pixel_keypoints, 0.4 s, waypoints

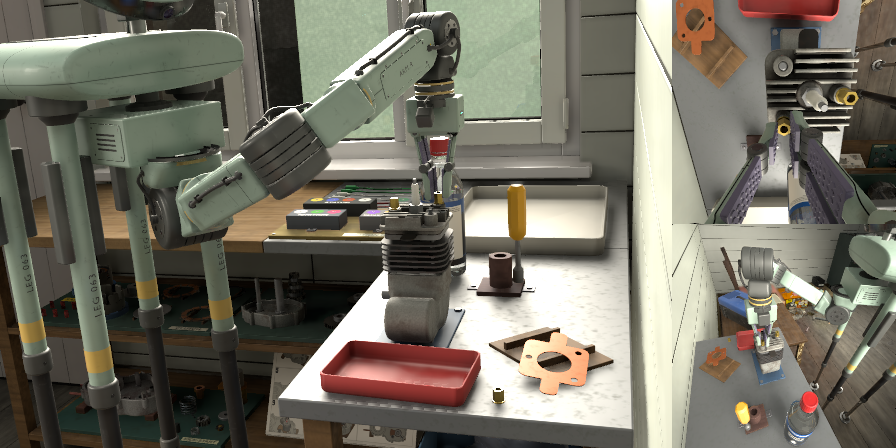R 169 -62 1335, 8 96 26, -94 -2 35, 12. Base. Camera 536, -8 -96 -26

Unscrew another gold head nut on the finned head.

R596335500606441509593446490 B500500500
